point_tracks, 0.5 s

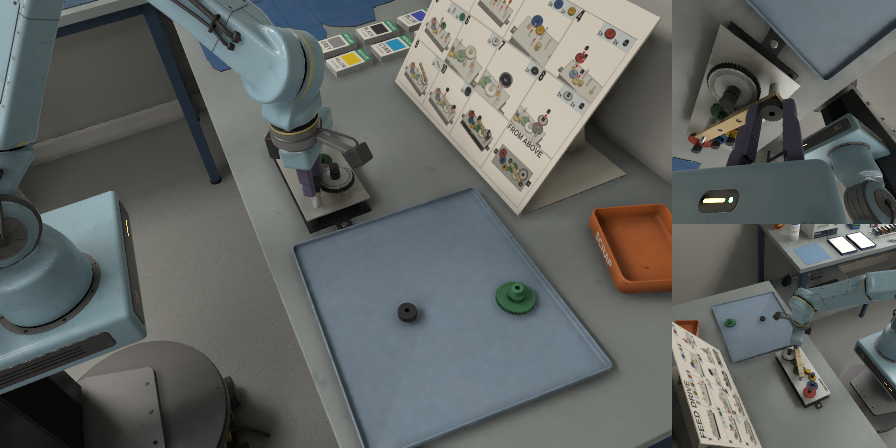R -37 -56 751, 13 68 72, -30 72 -62, 24. Base. Camera 589, -12 -67 -73
0: (293.1, 116.0, 0.665)
1: (314.0, 174.5, 0.765)
2: (304.1, 194.9, 0.738)
base: (0.000, 0.000, 0.000)

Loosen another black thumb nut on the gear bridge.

0: (302.1, 114.3, 0.664)
1: (309.3, 177.1, 0.762)
2: (324.4, 188.5, 0.742)
